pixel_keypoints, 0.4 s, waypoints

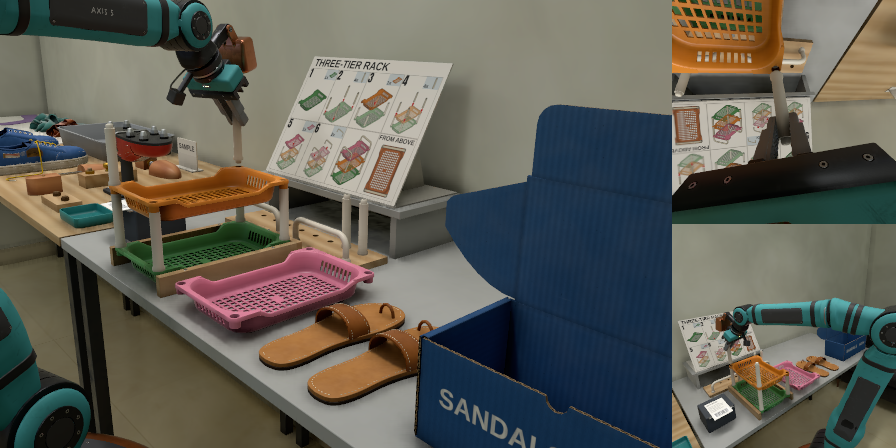R -197 -211 1240, 31 59 75, -86 -15 48, 16. Base. Camera 1195, 1 -96 -29

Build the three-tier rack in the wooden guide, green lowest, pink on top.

R373282503405350506397349500 B500500500
